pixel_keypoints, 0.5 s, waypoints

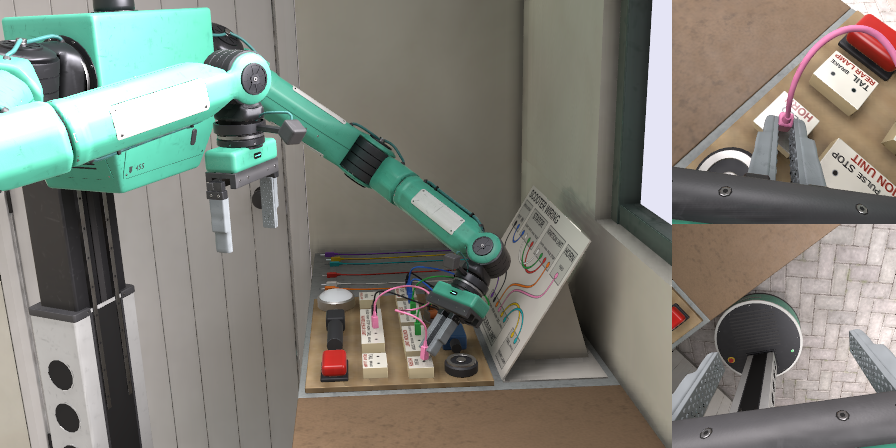R -121 9 1070, 5 96 28, -43 27 -86, 110. L 175 228 1445, -56 81 -19, -56 -20 81, 11. Base. Camera 671, -5 -96 -27

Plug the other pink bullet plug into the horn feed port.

R405380501435490500386529501 L623597496588677495595682501 B500500500
